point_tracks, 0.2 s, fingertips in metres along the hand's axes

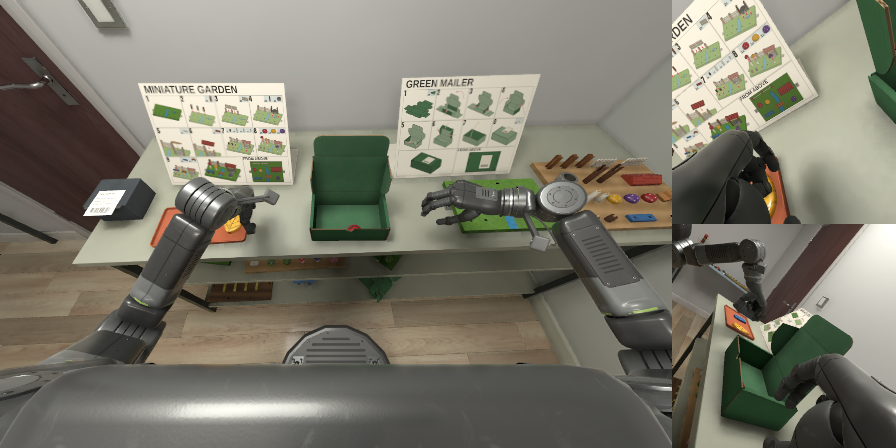R 245 -21 560, -47 33 82, -81 -52 -26, 36, tips 14 21 124, 24 73 126, 6 72 125, -10 40 66, -22 39 60. L -221 -16 603, 1 55 84, 17 82 -54, 31, tips 16 -15 108, 16 -79 108, 6 -44 74, -10 -40 66, -21 -39 59. Base. Head 0 55. Camera 1382, 0 -55 -84
0: (481.1, 193.8, 0.462)
1: (440.7, 220.7, 0.567)
2: (424.9, 208.7, 0.553)
3 thumb: (0.014, 0.021, 0.124)
4 index: (0.024, 0.073, 0.126)
5 middle: (0.006, 0.072, 0.125)
6 ring: (-0.010, 0.040, 0.066)
7 little: (-0.022, 0.039, 0.060)
10: (236.3, 186.7, 0.503)
11: (252.9, 224.9, 0.590)
12: (253.3, 209.6, 0.617)
13 thumb: (0.016, -0.015, 0.108)
14 index: (0.016, -0.079, 0.108)
15 middle: (0.006, -0.044, 0.074)
16 ring: (-0.010, -0.040, 0.066)
17 little: (-0.021, -0.039, 0.059)
base: (0.000, 0.000, 0.000)
head: (-0.001, 0.960)

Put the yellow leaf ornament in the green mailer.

0: (481.1, 193.8, 0.462)
1: (440.8, 220.7, 0.568)
2: (424.9, 208.7, 0.553)
3 thumb: (0.015, 0.022, 0.124)
7 little: (-0.021, 0.040, 0.059)
10: (225.0, 183.7, 0.507)
11: (244.3, 221.9, 0.595)
12: (242.0, 207.2, 0.621)
13 thumb: (0.016, -0.015, 0.107)
